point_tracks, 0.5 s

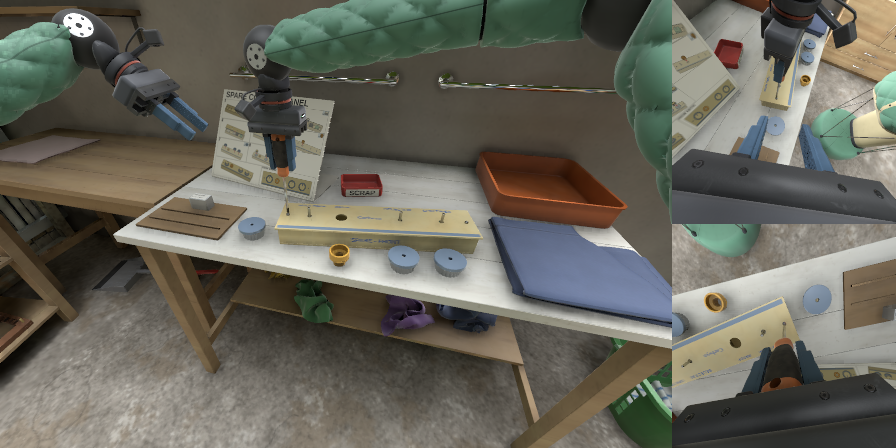R -119 -135 608, 0 81 59, -97 -14 19, 33. L -288 -195 552, 70 60 37, -7 58 -81, 44. Base. Camera 439, 0 -81 -59
0: (274.6, 106.1, 0.538)
1: (292.8, 164.1, 0.603)
2: (270.9, 161.9, 0.613)
10: (135.6, 80.0, 0.507)
11: (185.2, 132.2, 0.526)
12: (200.8, 122.7, 0.578)
base: (0.000, 0.000, 0.000)

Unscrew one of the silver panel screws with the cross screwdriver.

0: (275.0, 107.9, 0.538)
1: (283.4, 166.2, 0.601)
2: (281.0, 162.9, 0.615)
10: (135.1, 79.9, 0.507)
11: (184.8, 132.1, 0.526)
12: (200.4, 122.7, 0.578)
